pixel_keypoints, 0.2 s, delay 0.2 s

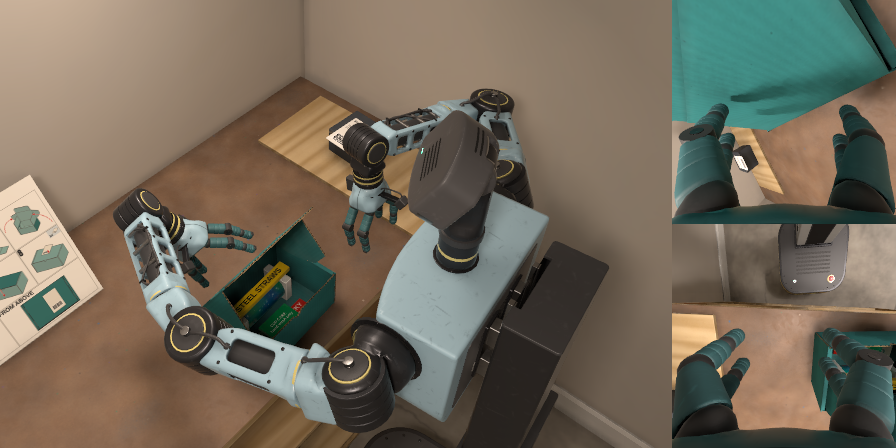R 77 11 1496, 9 72 68, -60 59 -54, 81, tips 19 -48 131, 19 48 131, -19 48 131, -19 -48 131. L -224 70 1447, 61 41 67, -76 55 35, 112, tips 18 66 131, 19 -66 131, -19 -66 131, -19 66 131. Base. Camera 1311, 2 -67 -74

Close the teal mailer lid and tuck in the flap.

R532441500550485501520529499t500500500i500500500m500501500r500500500 L354541525369601523417555531i500500500m500500500r500500500 B500500500
